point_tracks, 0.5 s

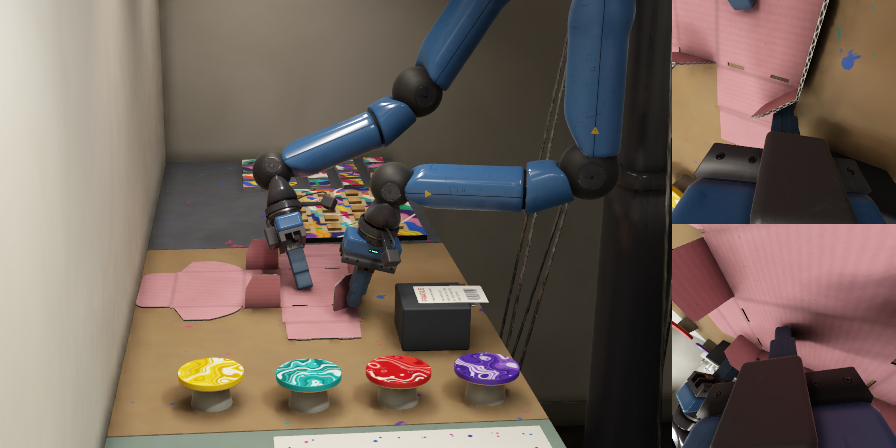R -59 108 2016, 28 93 -24, -7 26 96, 0. L 32 129 1904, -28 87 40, 96 22 19, 0. Base. Camera 717, 0 -96 -30
0: (285.6, 220.7, 2.044)
1: (303.0, 280.1, 2.006)
2: (302.6, 282.4, 2.025)
10: (373.4, 237.3, 1.855)
11: (358.6, 298.0, 1.905)
12: (347.7, 295.6, 1.902)
base: (0.000, 0.000, 0.000)

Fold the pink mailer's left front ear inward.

0: (287.5, 225.5, 2.046)
1: (306.1, 284.7, 2.009)
2: (305.7, 286.9, 2.029)
10: (334.3, 226.5, 1.890)
11: (339.2, 284.9, 1.950)
12: (327.2, 285.2, 1.948)
